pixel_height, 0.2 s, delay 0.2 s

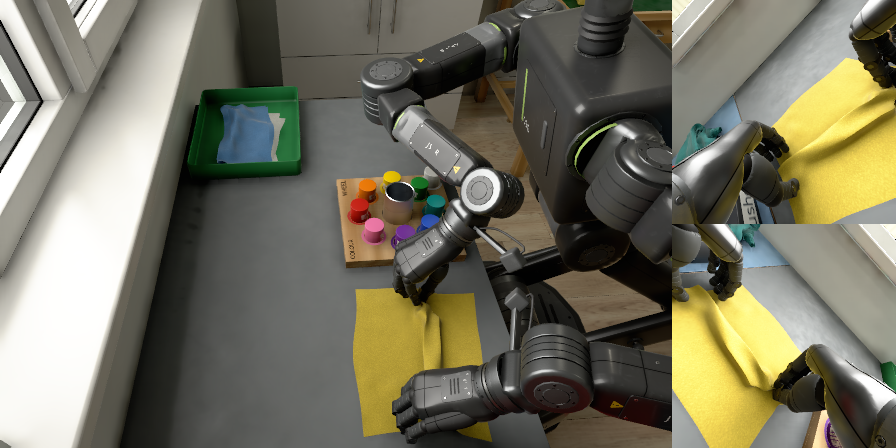R 143 669 447, 5 100 1, -96 5 -29, 0, tips 16 39 126, 22 52 126, 4 52 126, -13 47 121, -28 49 109. L 140 669 249, 3 100 -1, 99 -3 -12, 41, tips 15 -19 124, 21 -74 125, 4 -75 125, -13 -75 122, -28 -77 109. Base. Camera 687, 0 74 67, 100 0 0

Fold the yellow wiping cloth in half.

R417295016500500500500t500517494i499492497m500494497r500500500l500501500 L431411017500500500501t499501500i500500500m500500500r500500500l500500500 B500500500
